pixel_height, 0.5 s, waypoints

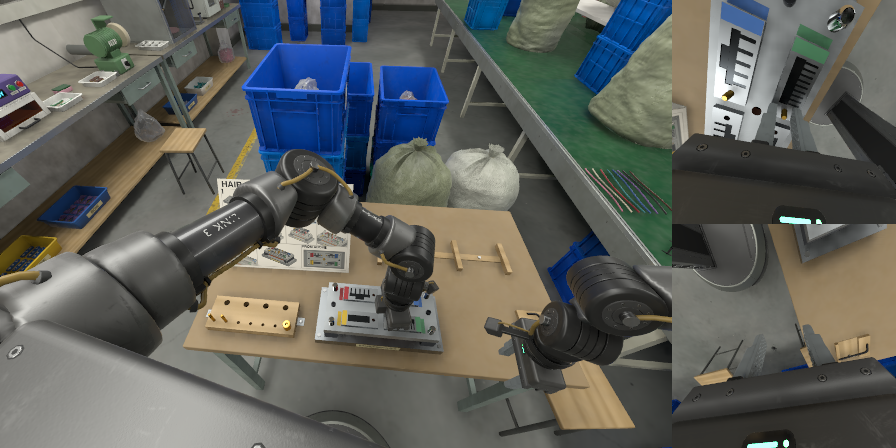R 357 615 141, 0 100 0, 20 0 98, 52. L 138 693 273, 0 100 0, 5 0 -100, 21. Base. Camera 800, 0 75 66, 100 0 0

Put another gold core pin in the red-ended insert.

R508366185 L389317118500500500505 B500500500
